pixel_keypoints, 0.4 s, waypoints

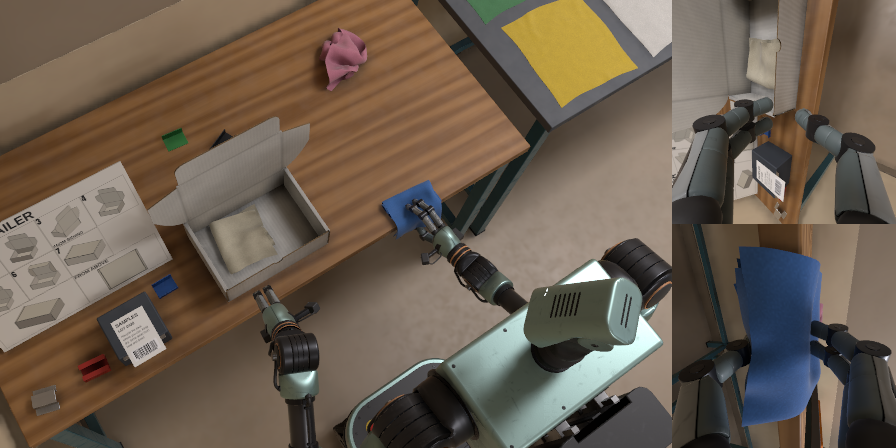R 196 -27 1852, -64 -63 44, -6 -53 -85, 48, tips 0 -33 145, 12 32 146, -12 32 147. L -141 169 1542, -30 -28 91, 40 83 38, 22, tips 0 20 145, 12 -19 146, -12 -19 146. Base. Camera 2476, 6 -37 -93

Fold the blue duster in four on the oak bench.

R609529500576489493576477508t500520495i500484496m500483496 L446653500438632501427604499t500501500i500500500m500500500 B500500500
